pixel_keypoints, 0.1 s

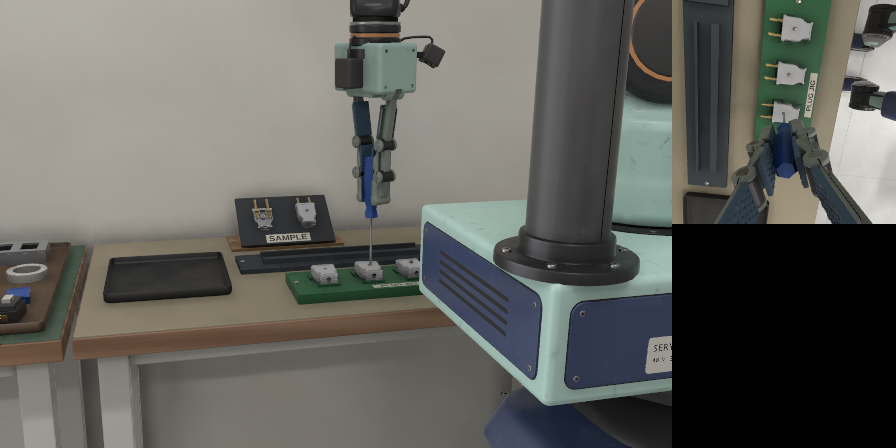R 49 -48 968, 0 97 25, 59 20 -78, 16. Base. Camera 1179, 1 -97 -25

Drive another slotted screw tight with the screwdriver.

R536299499531437492541441507
